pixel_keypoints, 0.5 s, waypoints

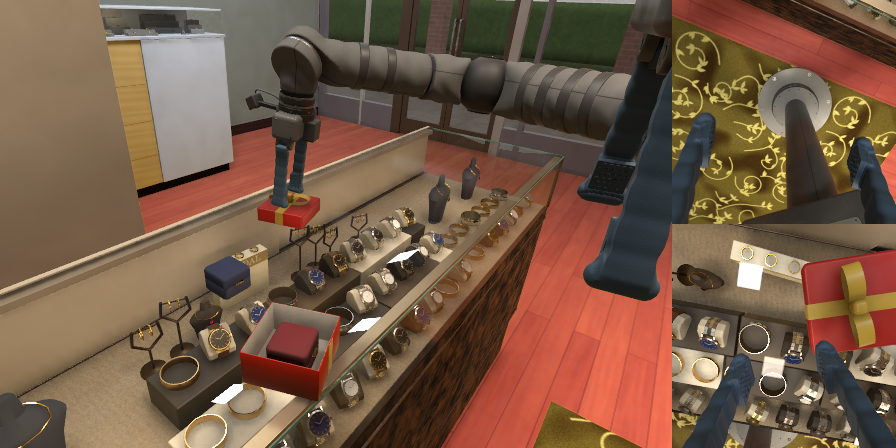R -94 -64 815, -14 86 49, 32 -43 85, 60. L 189 0 283, -4 88 47, 44 -41 80, 124. Camera 426, 4 -88 -47

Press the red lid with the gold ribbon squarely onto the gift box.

R458358612444446611459427602 L847210501
